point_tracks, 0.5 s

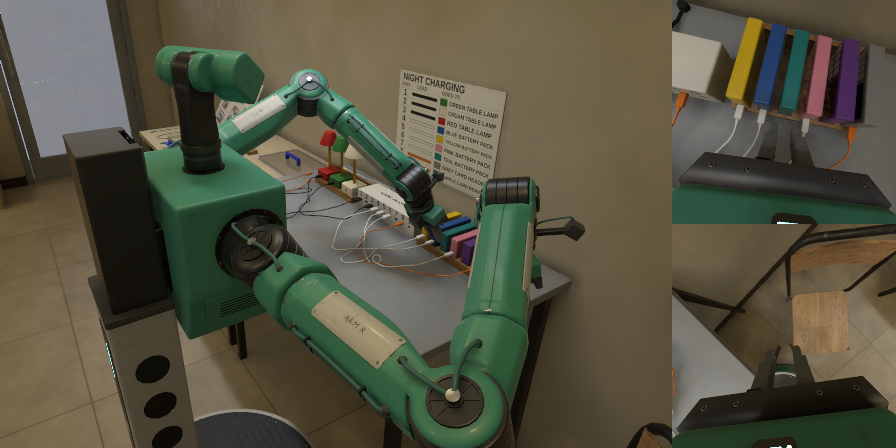R 321 144 845, 25 87 44, -2 45 -89, 25. L 277 31 1356, 41 64 65, 57 37 -73, 19. Base. Camera 723, 1 -89 -45
0: (513.6, 247.3, 0.792)
1: (515.6, 297.9, 0.865)
2: (523.7, 313.6, 0.825)
10: (421.8, 205.2, 1.279)
11: (439.4, 236.7, 1.342)
12: (429.4, 231.3, 1.370)
base: (0.000, 0.000, 0.000)

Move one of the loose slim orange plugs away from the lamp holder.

0: (513.4, 246.9, 0.793)
1: (515.5, 297.6, 0.865)
2: (523.6, 313.3, 0.825)
10: (387.8, 189.2, 1.375)
11: (405.0, 217.6, 1.446)
12: (395.1, 213.5, 1.472)
